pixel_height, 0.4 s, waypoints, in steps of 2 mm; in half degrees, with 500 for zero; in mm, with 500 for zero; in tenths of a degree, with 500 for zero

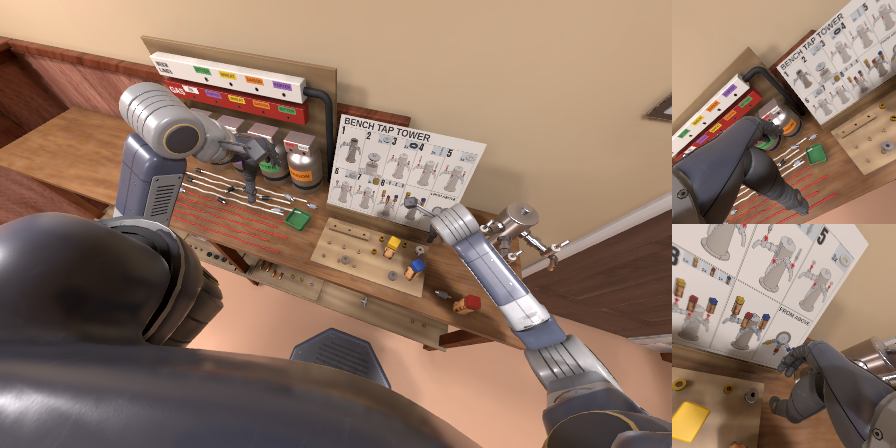R 296 590 337, 0 100 0, 63 0 78, 38, tips 15 20 124, 23 73 126, 7 73 125, -10 40 66, -21 39 60. L -161 377 358, 0 100 0, -33 0 -94, 96, tips 15 12 123, 21 -106 124, 4 -106 125, -13 -107 122, -28 -104 102. Base. Camera 1507, 0 85 53, 100 0 0

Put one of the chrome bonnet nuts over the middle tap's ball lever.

R421247409500531499501t500500500i500500500m500500501r500500500l500500499 L264178565500500500500 B500500500
